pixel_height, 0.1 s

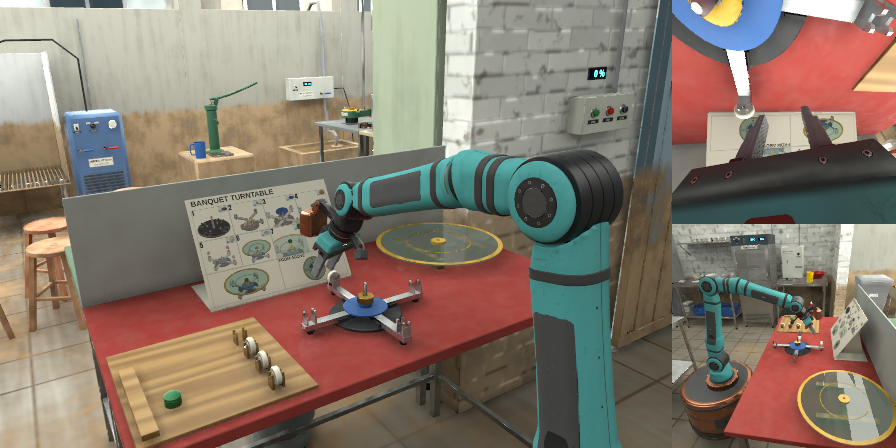R -46 517 1257, -37 87 33, -65 1 -76, 47. Camera 626, -1 30 95, 100 3 0

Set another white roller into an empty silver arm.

R308280108499460501500
